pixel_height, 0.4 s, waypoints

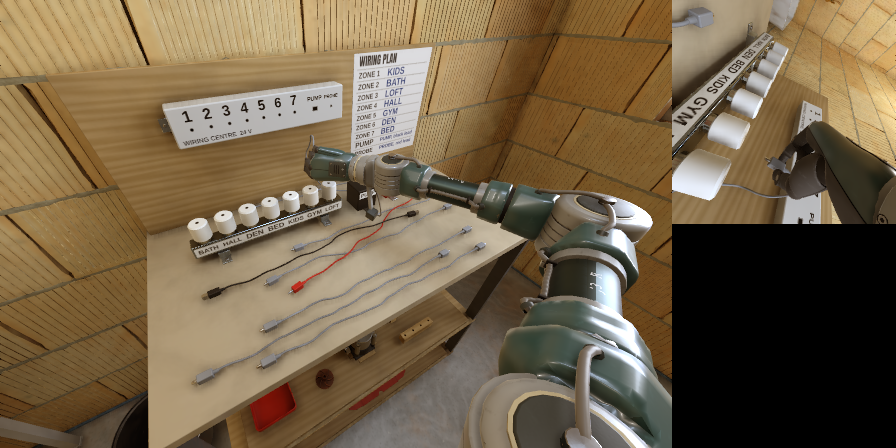R -57 315 608, -40 20 90, -92 -13 -37, 2, tips 16 35 124, 15 61 125, 6 45 65, -10 41 58, -22 41 53. Base. Head -33 41. Camera 497, 0 65 76, 100 0 0

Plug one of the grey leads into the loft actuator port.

R329166166509486488498t500505499i501494498m500500500r500500500l500500500 B500500500 E501500
